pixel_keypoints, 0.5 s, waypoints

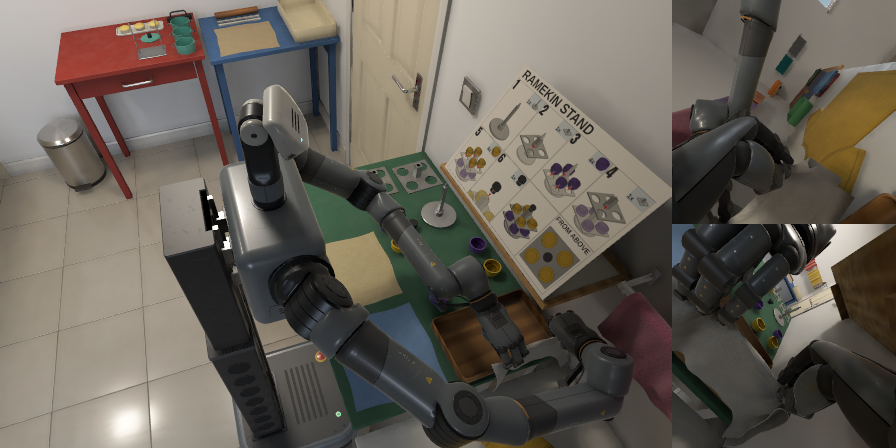R 543 272 1058, 36 36 86, -35 -80 49, 0, tips 17 47 120, 24 58 125, 6 57 124, -13 52 121. L 399 319 1032, 38 79 48, -30 -39 87, 0, tips 16 -47 120, 24 -57 125, 6 -57 124, -13 -52 121. Base. Camera 1148, -1 -64 -77

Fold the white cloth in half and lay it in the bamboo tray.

R727654500t504519490i498482492m500493497r500500500 L657649500t505479489i498518492m500507497r500500500
